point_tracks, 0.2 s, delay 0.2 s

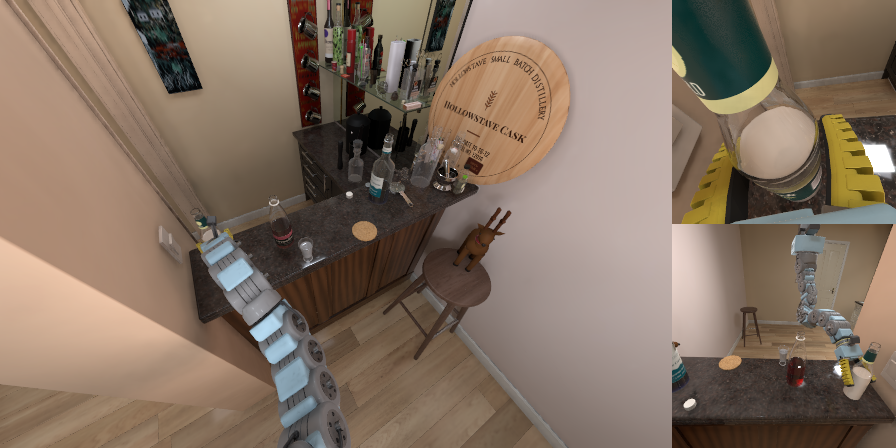R -416 53 767, -55 -13 82, 76 -49 43, 69. Base. Head -29 49. Camera 1758, 0 -66 -75
0: (217.7, 246.1, 0.668)
1: (200.3, 245.5, 0.748)
2: (226.1, 232.0, 0.786)
base: (0.000, 0.000, 0.000)
head: (-0.505, 0.848)

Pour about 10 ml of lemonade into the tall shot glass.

0: (217.6, 245.8, 0.666)
1: (203.4, 243.6, 0.751)
2: (223.1, 233.3, 0.780)
head: (-0.506, 0.845)
